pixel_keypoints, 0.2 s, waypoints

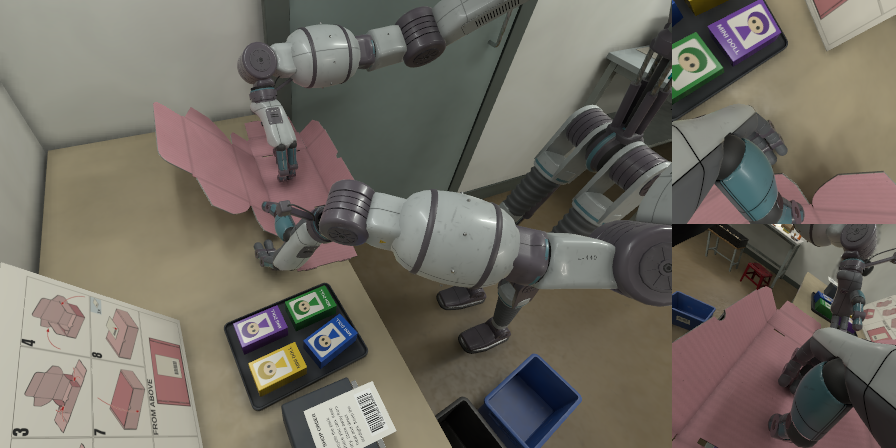R -138 -150 991, -7 67 74, 37 71 -60, 40, tips 21 28 153, 29 89 154, 6 88 154. L -147 10 795, -59 -37 72, 18 -93 -33, 67, tips 21 -13 153, 30 -103 154, 6 -99 154. Base. Camera 1474, 7 -66 -75

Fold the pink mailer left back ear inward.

R445359509443405509451429504t503499501i501501500m500500500 L457523530431459526427520528t500500500i500500500m499495501 B500500500
